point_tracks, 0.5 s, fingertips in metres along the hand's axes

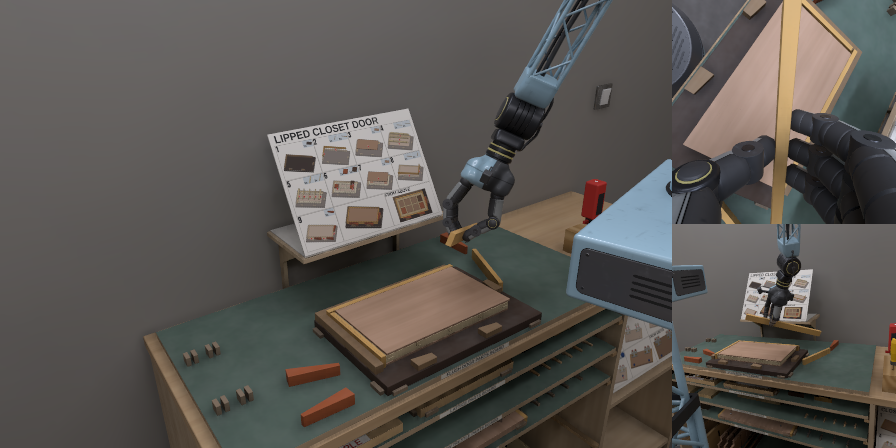R 288 12 1256, -39 88 25, -84 -46 30, 6, tips 0 -18 175, 30 11 177, 0 11 177, -30 11 177. Base. Camera 1610, -5 -92 -40
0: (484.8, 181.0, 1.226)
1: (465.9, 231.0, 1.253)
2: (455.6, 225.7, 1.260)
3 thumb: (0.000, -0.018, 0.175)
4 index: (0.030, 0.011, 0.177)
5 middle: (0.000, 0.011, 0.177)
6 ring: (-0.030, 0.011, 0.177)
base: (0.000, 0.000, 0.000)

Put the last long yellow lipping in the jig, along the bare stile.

0: (467.9, 214.7, 1.172)
1: (441.7, 256.7, 1.234)
2: (435.3, 250.7, 1.241)
3 thumb: (0.000, 0.001, 0.167)
4 index: (0.030, 0.001, 0.173)
5 middle: (0.000, 0.001, 0.172)
6 ring: (-0.030, -0.004, 0.169)
